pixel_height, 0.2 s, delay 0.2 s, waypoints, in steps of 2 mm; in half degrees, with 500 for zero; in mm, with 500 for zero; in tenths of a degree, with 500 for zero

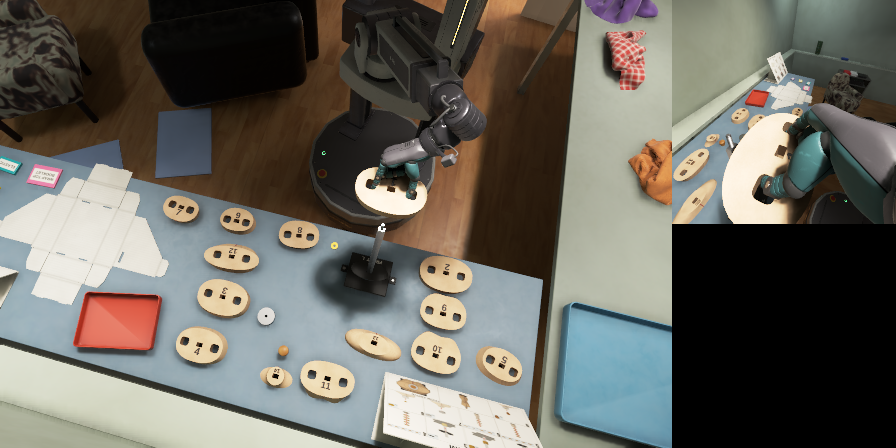R 129 955 434, -13 86 -49, -97 0 25, 37, tips 17 7 123, 15 86 123, 7 32 70, -8 28 65, -17 31 57. Base. Camera 2178, 0 94 34, 100 0 0

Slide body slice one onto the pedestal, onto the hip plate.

R389193630500500500484t502544486i505455492m500500501r500500499l501500501 B500500500
